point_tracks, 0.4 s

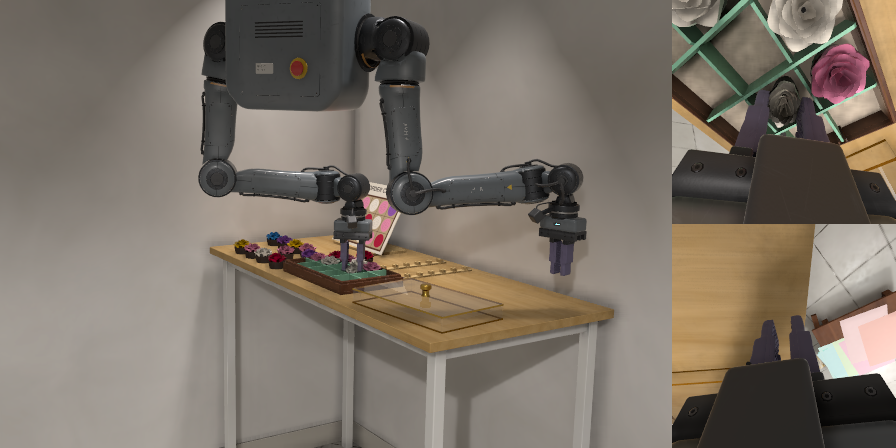R 518 104 1932, -1 99 17, 67 13 -73, 16. L 44 110 2217, -1 99 17, 97 5 -23, 31. Base. Camera 1299, 1 -99 -16
0: (562.4, 216.7, 1.912)
1: (552.7, 266.7, 1.946)
2: (566.3, 269.4, 1.919)
10: (352.2, 219.8, 2.197)
11: (361.1, 265.1, 2.211)
12: (342.2, 263.9, 2.223)
base: (0.000, 0.000, 0.000)

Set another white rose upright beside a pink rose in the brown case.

0: (562.4, 216.6, 1.912)
1: (552.8, 266.7, 1.945)
2: (566.4, 269.3, 1.919)
10: (352.3, 220.2, 2.197)
11: (366.4, 265.9, 2.207)
12: (336.9, 264.0, 2.226)
